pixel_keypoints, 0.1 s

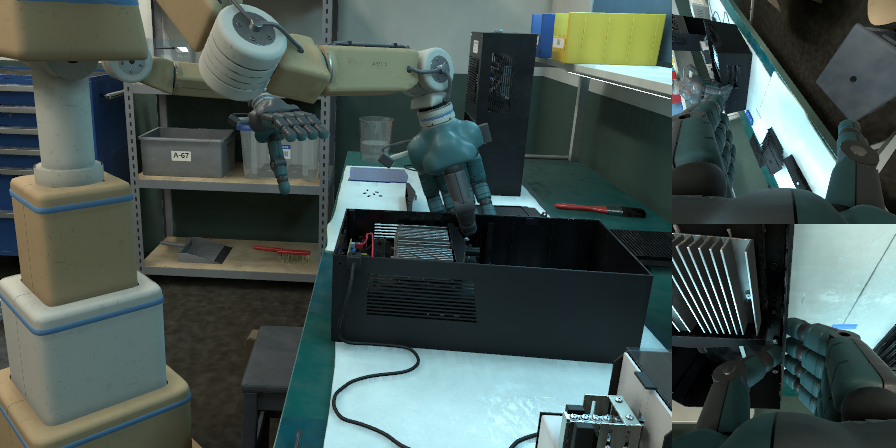R 228 -8 1138, 31 91 27, 5 -30 95, 0, tips 0 -13 179, 43 10 183, 14 10 183, -14 10 183, -43 10 183. L -101 -155 1551, 42 77 -47, -33 62 72, 156, tips 0 97 180, 43 -93 183, 14 -93 183, -14 -93 183, -43 -93 183. Camera 1225, 2 -95 -30

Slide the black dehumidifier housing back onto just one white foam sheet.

R613394497632493496630488496t500525486i500489495m500489495r500489496l500489495 L439350500i500500501m500500500r500500500l500500500
